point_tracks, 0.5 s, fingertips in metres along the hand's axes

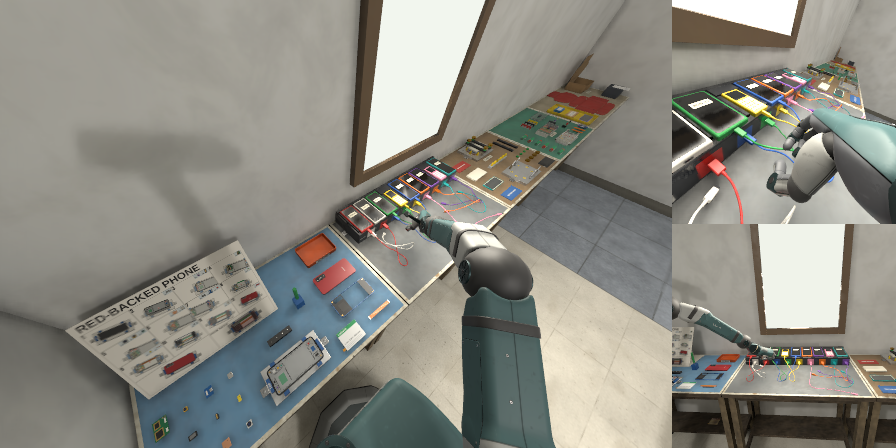R 316 3 955, -33 33 88, 66 -58 47, 10, tips 17 29 106, 18 64 107, 6 43 74. Base. Head 52 50. Camera 825, 0 -64 -77
0: (428.8, 213.1, 0.849)
1: (407.4, 225.6, 0.948)
2: (410.9, 221.6, 0.961)
3 thumb: (0.017, 0.029, 0.106)
4 index: (0.018, 0.064, 0.107)
5 middle: (0.006, 0.043, 0.074)
base: (0.000, 0.000, 0.000)
head: (0.908, 0.873)

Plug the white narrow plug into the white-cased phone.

0: (425.6, 212.0, 0.842)
1: (410.4, 231.6, 0.931)
2: (412.1, 226.6, 0.948)
3 thumb: (0.017, 0.030, 0.106)
4 index: (0.017, 0.064, 0.107)
